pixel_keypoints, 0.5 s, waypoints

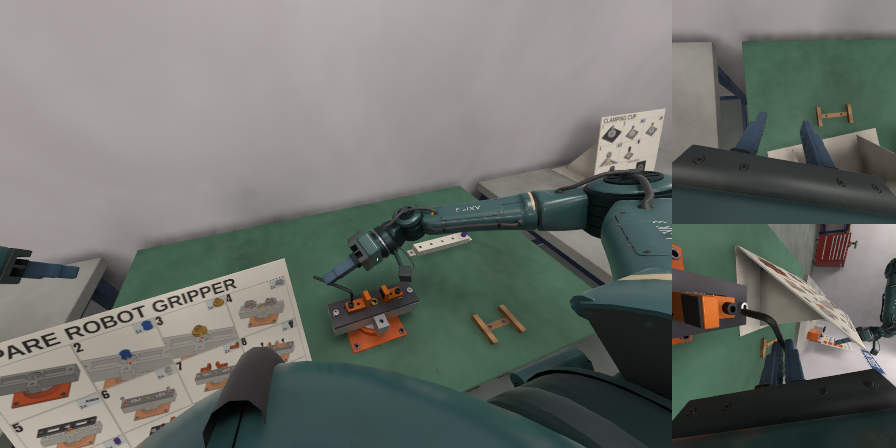R -12 117 482, -82 57 1, -25 -34 -91, 5. L -488 83 384, 1 30 95, 100 0 -1, 48. Base. Head -17 43. Camera 1426, 0 -73 -68

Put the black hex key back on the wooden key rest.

R548506482508567449507565458 L117556500 B500500500
